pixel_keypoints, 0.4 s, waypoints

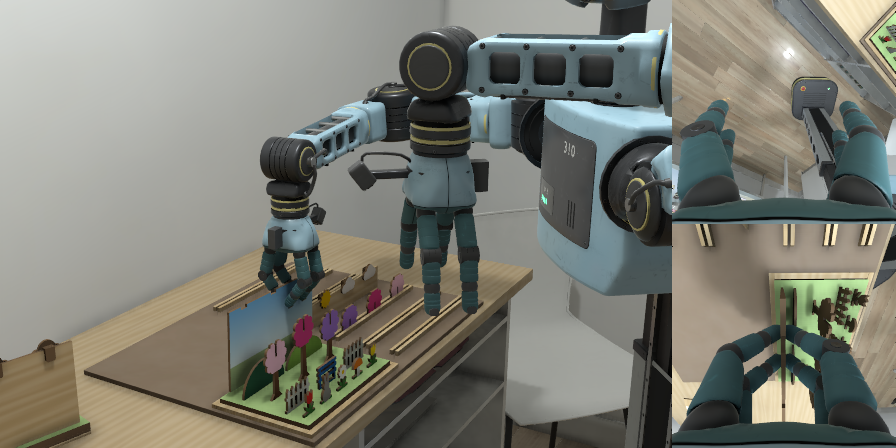R -69 113 1481, 1 96 28, 86 13 -50, 0, tips 19 -8 130, 19 6 130, -19 5 130, -19 -8 130. L 104 55 963, 1 95 30, -12 -29 95, 112, tips 19 66 131, 19 -66 131, -19 -66 131, -19 66 131. Base. Camera 676, -1 -95 -30

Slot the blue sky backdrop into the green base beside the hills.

R451497495450603497460606497t500523486i500464472m500464471r500535473 L599412499584549499611615499 B500500500
